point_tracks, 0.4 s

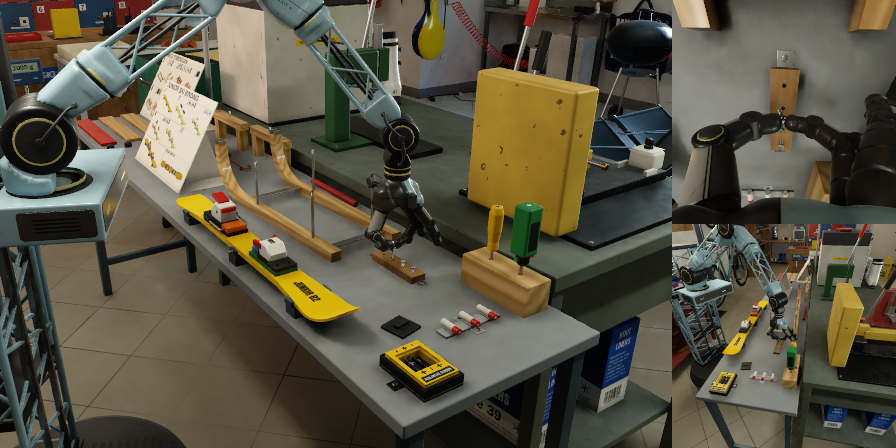R 137 54 1552, 0 92 40, 84 -22 50, 2, tips 0 -15 157, 30 109 169, 0 11 160, -30 108 170. Base. Camera 722, 0 -92 -40
0: (395.2, 198.7, 1.503)
1: (389.5, 247.3, 1.546)
2: (396.9, 245.0, 1.557)
3: (0.000, -0.015, 0.157)
4: (0.030, 0.109, 0.169)
5: (0.000, 0.011, 0.160)
6: (-0.030, 0.108, 0.170)
base: (0.000, 0.000, 0.000)

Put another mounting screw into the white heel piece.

0: (395.5, 190.7, 1.496)
1: (390.1, 239.6, 1.539)
2: (396.9, 237.6, 1.549)
3: (0.000, -0.010, 0.155)
4: (0.030, 0.101, 0.173)
5: (0.000, 0.003, 0.156)
6: (-0.030, 0.101, 0.174)
